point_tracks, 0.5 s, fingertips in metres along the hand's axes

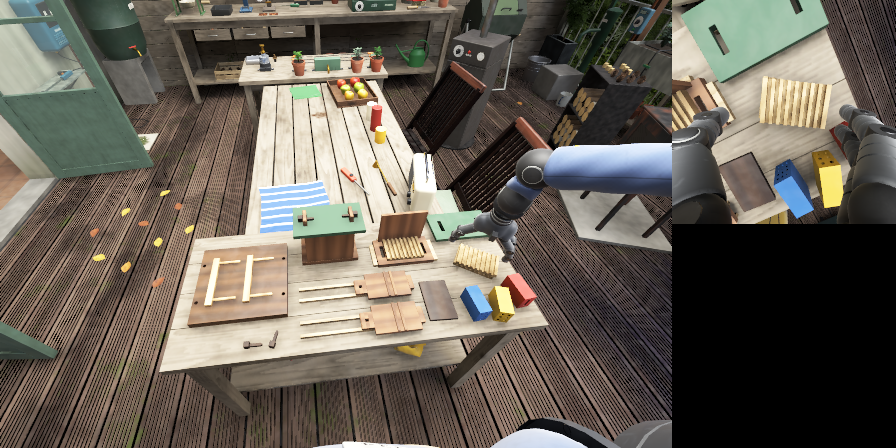R 470 71 959, 9 51 86, 92 30 -27, 146, tips 0 -85 176, 15 83 178, -15 83 178. Base. Camera 865, -1 -68 -73
0: (492.3, 226.7, 0.857)
1: (452.6, 237.0, 0.982)
2: (505.8, 253.1, 0.937)
3 thumb: (0.000, -0.085, 0.176)
4 index: (0.015, 0.083, 0.178)
5 middle: (-0.015, 0.083, 0.178)
base: (0.000, 0.000, 0.000)

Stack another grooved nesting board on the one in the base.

0: (495.4, 232.2, 0.880)
1: (456.7, 242.3, 1.005)
2: (508.8, 260.2, 0.954)
4 index: (0.015, 0.084, 0.178)
5 middle: (-0.015, 0.084, 0.178)
base: (0.000, 0.000, -0.001)
